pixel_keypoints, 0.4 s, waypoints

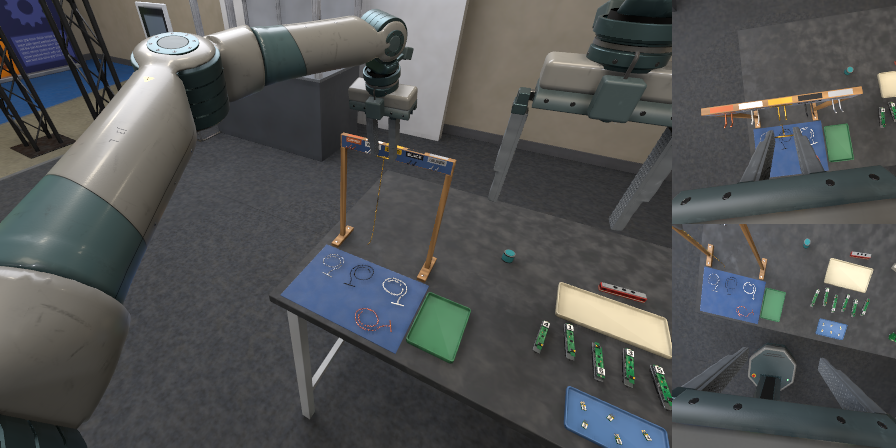R 276 -27 426, 0 78 62, 90 27 -34, 128. L 110 -163 779, 13 62 78, 86 31 -39, 34. Camera 727, 0 -78 -63

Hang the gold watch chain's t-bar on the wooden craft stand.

R761327500654447500785491501 L545326502556397504538390501
